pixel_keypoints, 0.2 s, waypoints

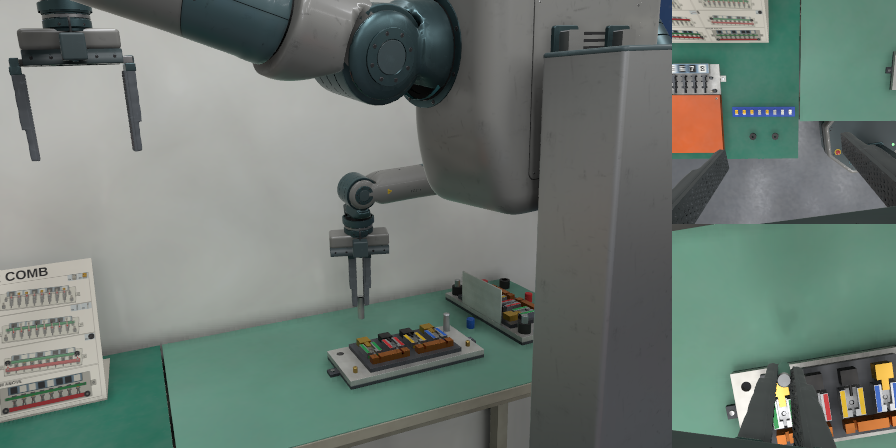R 56 172 1265, 4 94 34, 100 -6 3, 15. L -369 -114 819, 5 97 24, 88 -16 45, 128. Base. Camera 608, -5 -97 -25

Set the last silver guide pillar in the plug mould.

R503564468501638469510636469 B500500500
